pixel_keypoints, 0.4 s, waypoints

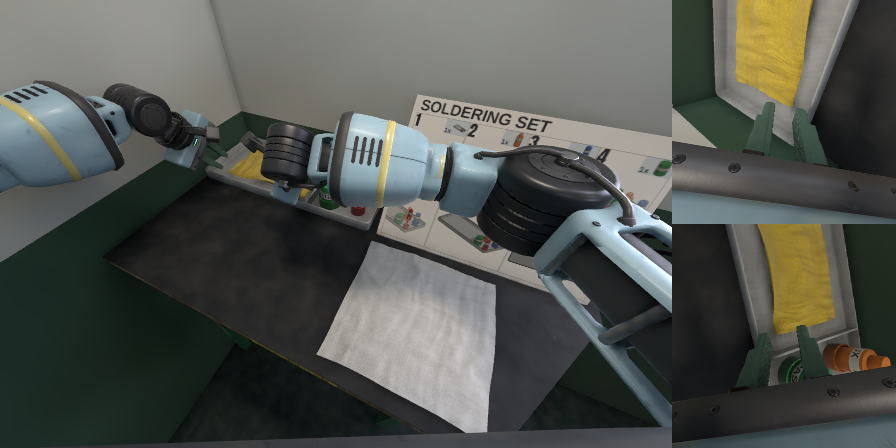R -90 -92 557, -11 2 99, 34 -94 6, 28. L -292 -163 615, 19 13 97, -35 93 -6, 21. Base. Camera 432, 0 -66 -75

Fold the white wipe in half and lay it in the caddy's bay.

R479432316478492336490456362 L361378347391446356405416378 B500500500
